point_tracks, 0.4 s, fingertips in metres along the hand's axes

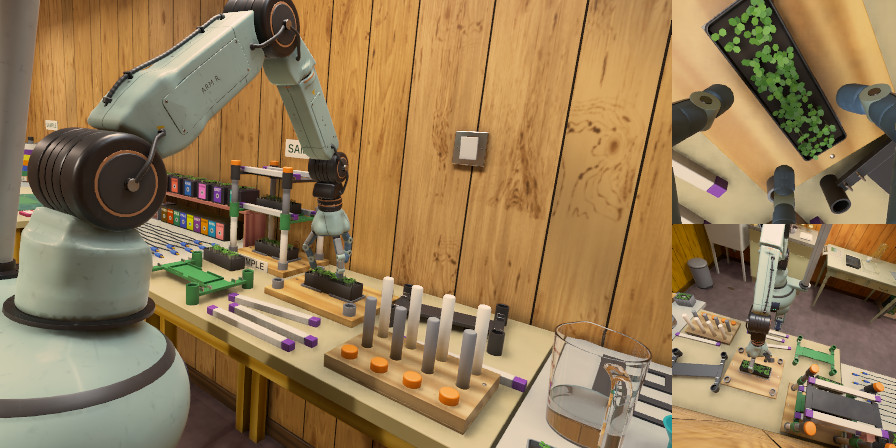R -9 102 1053, 3 94 34, 98 3 -18, 82, tips 0 -48 147, 42 25 147, -43 25 147. Base. Camera 401, 8 -98 -19
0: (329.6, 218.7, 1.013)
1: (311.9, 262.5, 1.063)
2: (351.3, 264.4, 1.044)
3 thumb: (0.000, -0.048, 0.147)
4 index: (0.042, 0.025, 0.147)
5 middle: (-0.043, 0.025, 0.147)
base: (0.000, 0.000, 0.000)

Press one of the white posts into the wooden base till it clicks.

0: (344.7, 209.2, 0.949)
1: (331.6, 256.7, 0.992)
2: (357.9, 259.1, 0.977)
3 thumb: (0.000, -0.028, 0.147)
4 index: (0.025, 0.015, 0.147)
5 middle: (-0.026, 0.014, 0.147)
